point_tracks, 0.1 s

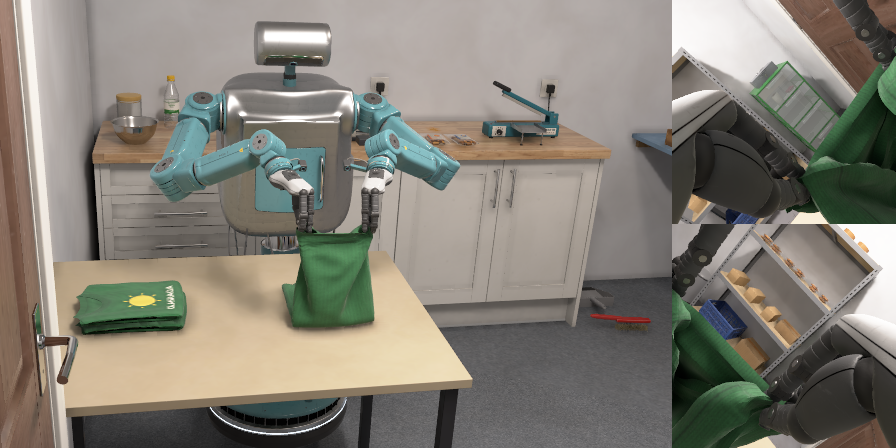R -68 9 1725, 14 99 3, 48 -4 -87, 0, tips 14 37 125, 22 49 125, 3 46 125. L 72 5 1755, -9 100 -2, 9 2 100, 0, tips 15 -37 125, 21 -50 126, 3 -46 125. Base. Camera 856, 5 -94 -35
0: (296.7, 173.3, 1.721)
1: (302.4, 227.1, 1.734)
2: (306.4, 226.8, 1.716)
3: (0.014, 0.037, 0.125)
4: (0.022, 0.049, 0.125)
5: (0.003, 0.046, 0.125)
10: (371.4, 172.5, 1.757)
11: (367.1, 225.4, 1.765)
12: (366.7, 225.3, 1.745)
13: (0.015, -0.037, 0.125)
14: (0.021, -0.050, 0.126)
15: (0.003, -0.046, 0.125)
base: (0.000, 0.000, 0.000)

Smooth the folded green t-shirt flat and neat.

0: (295.3, 172.3, 1.747)
1: (299.9, 225.2, 1.763)
2: (303.9, 225.2, 1.746)
3: (0.018, 0.065, 0.112)
4: (0.019, 0.031, 0.116)
5: (0.005, 0.039, 0.120)
10: (367.6, 171.6, 1.781)
11: (363.5, 223.6, 1.794)
12: (363.0, 223.8, 1.774)
13: (0.018, -0.066, 0.112)
14: (0.019, -0.030, 0.117)
15: (0.005, -0.038, 0.121)
